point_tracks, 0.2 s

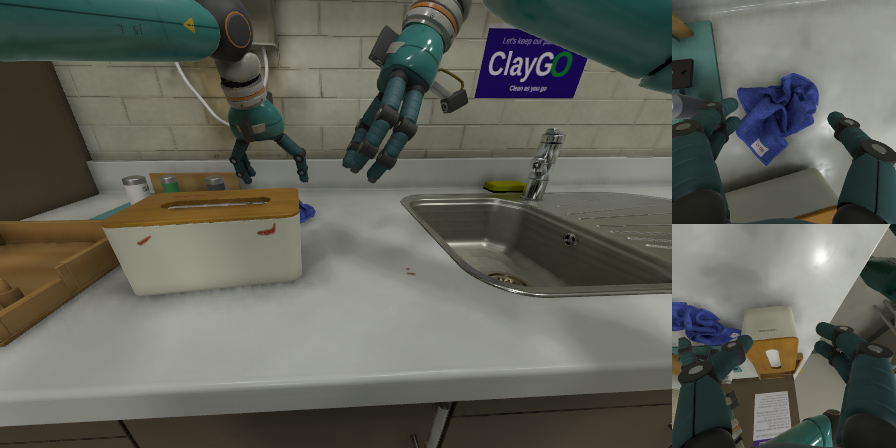R 29 -81 295, -47 85 22, 17 33 -93, 70, tips 0 -44 146, 12 43 147, -12 43 147. L -123 -100 474, 8 61 79, 99 6 -14, 99, tips 0 59 146, 12 -58 146, -12 -58 146. Base. Head -7 24. Camera 1072, 0 -91 -41
0: (409.5, 63.5, 0.268)
1: (349.8, 156.5, 0.336)
2: (368.4, 162.2, 0.253)
3: (0.000, -0.044, 0.146)
4: (0.012, 0.043, 0.147)
5: (-0.012, 0.043, 0.147)
10: (253.6, 116.4, 0.379)
11: (302.8, 174.6, 0.465)
12: (246.9, 172.9, 0.482)
13: (0.000, 0.059, 0.146)
14: (0.012, -0.058, 0.146)
15: (-0.012, -0.058, 0.146)
base: (0.000, 0.000, 0.000)
head: (-0.121, 0.419)

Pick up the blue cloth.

10: (253.7, 117.0, 0.380)
11: (301.3, 175.0, 0.466)
12: (248.5, 173.5, 0.482)
13: (0.000, 0.054, 0.146)
14: (0.012, -0.053, 0.146)
15: (-0.012, -0.053, 0.146)
